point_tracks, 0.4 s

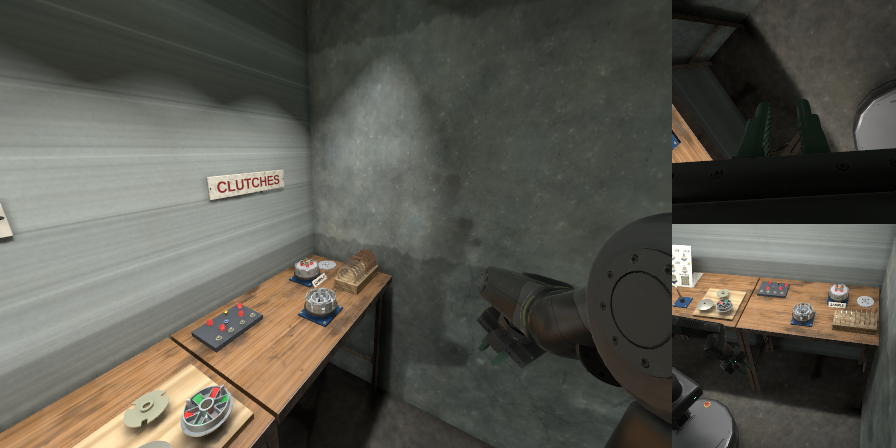R 361 301 582, -1 76 65, 41 60 -69, 23. Base. Head 54 17. Camera 1520, 0 -96 -29
0: (514.2, 327.1, 0.503)
1: (481.8, 343.3, 0.597)
2: (497.5, 361.1, 0.567)
base: (0.000, 0.000, 0.000)
head: (0.935, 0.293)

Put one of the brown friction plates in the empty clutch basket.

0: (513.3, 330.5, 0.504)
1: (480.8, 345.6, 0.598)
2: (496.3, 363.5, 0.568)
